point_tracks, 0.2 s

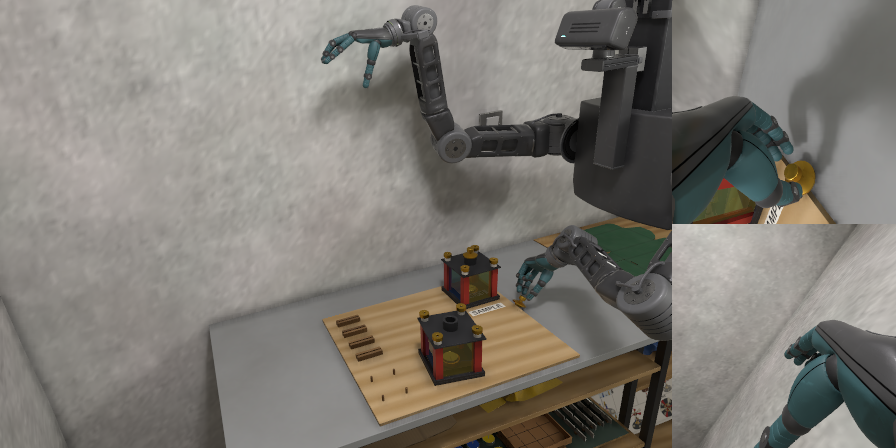R 28 -379 1179, -49 84 22, -84 -39 -38, 96, tips 15 -12 123, 21 106 124, 4 106 125, -13 107 122. L 556 200 1386, -43 88 20, 5 25 -97, 34, tips 15 -22 125, 24 -71 126, 6 -72 125, -10 -40 67. Base. Camera 830, -10 -91 -39
0: (370.7, 25.3, 1.153)
1: (365.1, 82.2, 1.201)
2: (326.3, 58.1, 1.157)
3: (0.015, -0.012, 0.123)
4: (0.021, 0.106, 0.124)
5: (0.004, 0.106, 0.125)
6: (-0.013, 0.107, 0.122)
10: (546.6, 255.9, 1.362)
11: (529.6, 295.2, 1.360)
12: (521.4, 288.1, 1.412)
13: (0.015, -0.022, 0.125)
14: (0.024, -0.071, 0.126)
15: (0.006, -0.072, 0.125)
16: (-0.010, -0.040, 0.067)
base: (0.000, 0.000, 0.000)

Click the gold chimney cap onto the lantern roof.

0: (370.7, 25.3, 1.153)
1: (365.1, 82.2, 1.201)
2: (326.4, 58.1, 1.157)
10: (544.9, 260.0, 1.364)
11: (527.7, 299.2, 1.362)
12: (519.6, 291.9, 1.414)
15: (0.006, -0.071, 0.125)
